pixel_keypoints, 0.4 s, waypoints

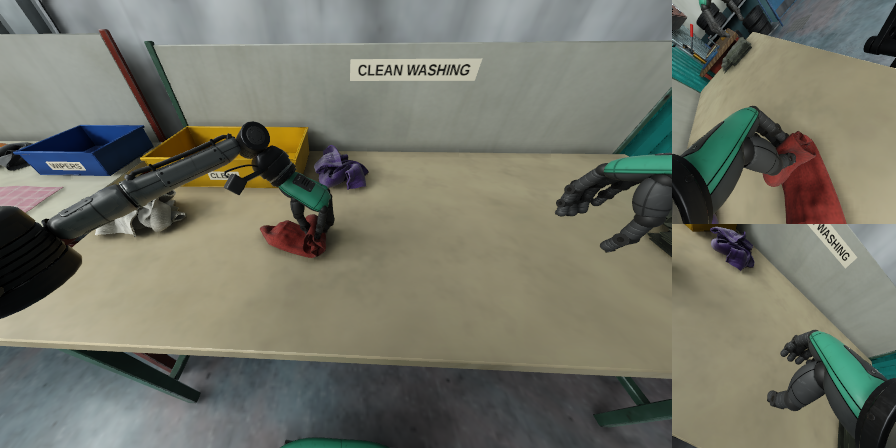R 378 1 336, 0 73 68, -5 -68 73, 59, tips 15 10 124, 21 84 126, 4 84 126, -12 85 122, -28 87 109. L -46 17 505, 4 74 67, -97 -12 20, 7, tips 15 -31 126, 22 -53 126, 4 -53 127, -13 -48 122, -28 -49 110. Base. Head 3 32. Camera 1235, -1 -73 -68

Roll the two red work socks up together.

R829384499773527505729476495t500500500i500500500m500500500r500500500 L459440521473509503480509499t501482495i499511496m501505497r500502499l500499500 B500500500
